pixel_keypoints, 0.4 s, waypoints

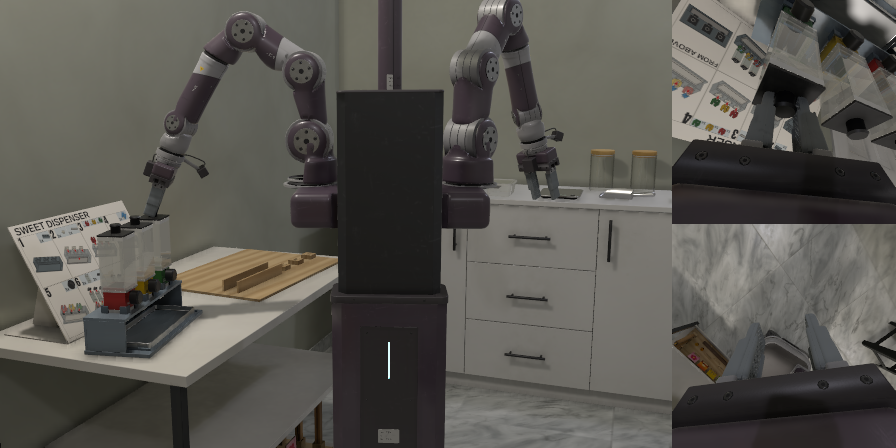R 555 -80 2007, 29 91 29, 65 3 -76, 48. L -454 -35 1862, -36 92 16, 8 20 -98, 24. Base. Camera 592, -1 -98 -19

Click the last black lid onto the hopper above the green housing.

R697390500 L332419501316488505317485498 B499500500
